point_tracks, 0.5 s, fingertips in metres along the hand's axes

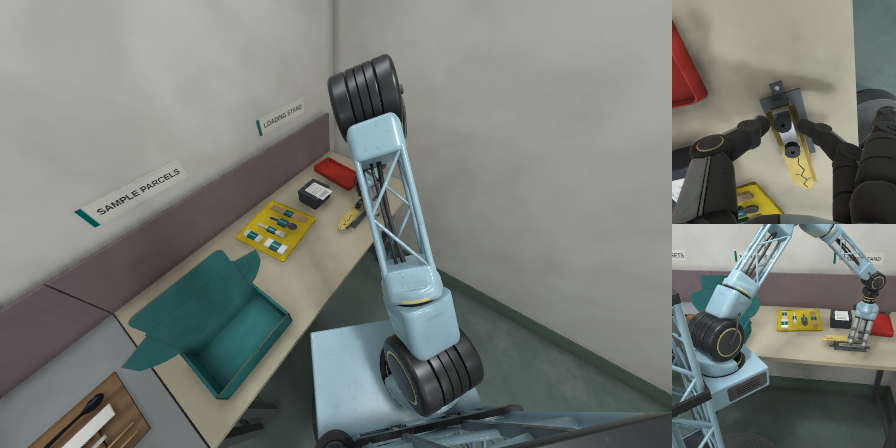R 136 -129 1060, -1 64 77, 56 65 -52, 36, tips 0 -31 176, 30 120 161, 0 28 178, -30 122 160. Camera 819, 0 -64 -77
0: (366.8, 175.4, 0.967)
1: (360.2, 192.2, 1.074)
2: (367.6, 199.2, 1.045)
3 thumb: (0.000, -0.031, 0.176)
4 index: (0.030, 0.120, 0.161)
5 middle: (0.000, 0.028, 0.178)
6 ring: (-0.030, 0.122, 0.160)

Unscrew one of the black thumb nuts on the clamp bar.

0: (366.3, 175.5, 0.967)
1: (360.3, 193.0, 1.072)
2: (366.4, 198.6, 1.048)
3 thumb: (0.000, -0.026, 0.176)
4 index: (0.030, 0.125, 0.157)
5 middle: (0.000, 0.023, 0.178)
6 ring: (-0.030, 0.125, 0.157)
